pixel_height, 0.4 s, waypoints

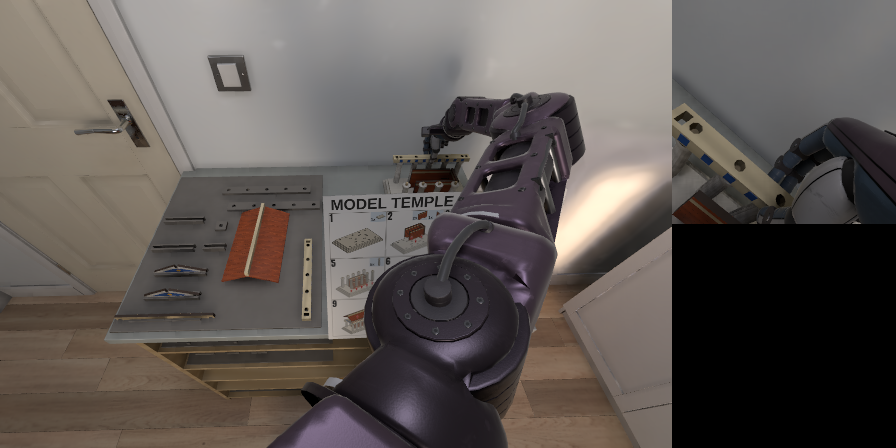R 256 498 655, 0 100 -2, -4 2 100, 17, tips 13 23 105, 20 52 105, 6 52 106, -8 34 54, -18 33 48. Base. Head -56 50. Camera 615, 0 77 64, 100 0 0

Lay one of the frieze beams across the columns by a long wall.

R429155115500500500510t500494500i500506500m500506500r500500500l500500500 B500500500 E501500
